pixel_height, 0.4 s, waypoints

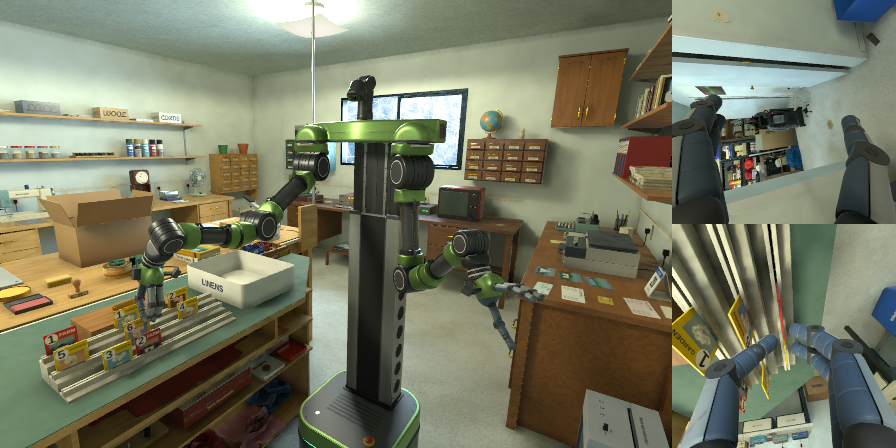R -515 461 886, -6 97 -23, 82 -9 -56, 13, tips 0 -15 146, 12 14 147, -12 15 147. L 434 390 743, 32 31 -90, -11 95 29, 126, tips 0 75 145, 12 -74 147, -12 -74 147. Base. Camera 587, 0 22 98, 100 -1 0

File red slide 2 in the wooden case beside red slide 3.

R145316123500500500501t500499500i500500500m500500500 L520321195500500500500
